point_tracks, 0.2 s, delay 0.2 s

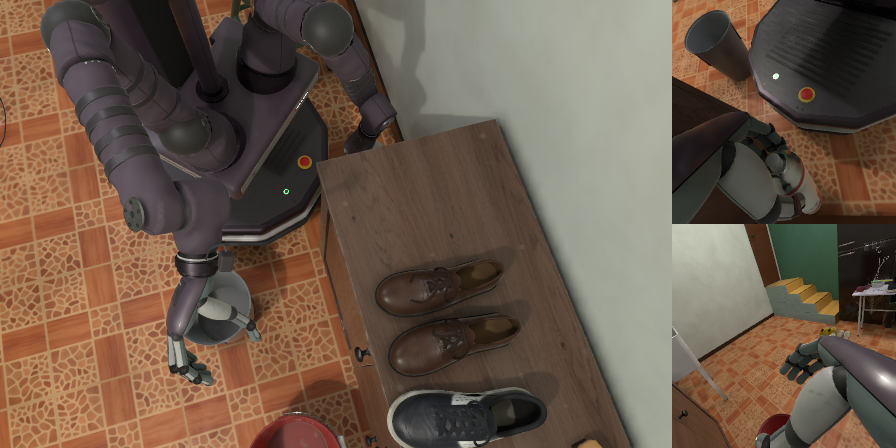R -168 208 790, 48 74 47, -75 62 -21, 80, tips 15 -5 140, 21 90 141, 4 89 141, -12 90 136, -27 93 120. L 84 -254 1532, 27 -13 95, 69 -66 -28, 49, tips 14 -12 140, 21 -75 141, 4 -78 140, -12 -70 136, -27 -73 120. Camera 1793, 4 -29 -96
0: (181.4, 304.2, 0.734)
1: (253.7, 333.4, 0.801)
2: (203.2, 376.2, 0.780)
3: (0.015, -0.005, 0.140)
4: (0.021, 0.090, 0.141)
5: (0.004, 0.089, 0.141)
6: (-0.012, 0.090, 0.136)
7: (-0.027, 0.093, 0.120)
10: (353.3, 139.0, 1.418)
11: (370.4, 132.1, 1.523)
12: (354.4, 148.1, 1.542)
13: (0.014, -0.012, 0.140)
14: (0.021, -0.075, 0.141)
15: (0.004, -0.078, 0.140)
16: (-0.012, -0.070, 0.136)
17: (-0.027, -0.073, 0.120)

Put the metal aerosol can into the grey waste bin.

0: (181.4, 304.1, 0.734)
1: (253.7, 333.3, 0.801)
2: (203.1, 376.2, 0.780)
3: (0.015, -0.006, 0.140)
4: (0.022, 0.089, 0.141)
5: (0.004, 0.089, 0.140)
10: (338.4, 132.2, 1.309)
11: (352.1, 127.1, 1.420)
12: (337.6, 139.3, 1.432)
13: (0.017, -0.046, 0.132)
14: (0.020, -0.050, 0.134)
15: (0.004, -0.069, 0.138)
16: (-0.012, -0.068, 0.135)
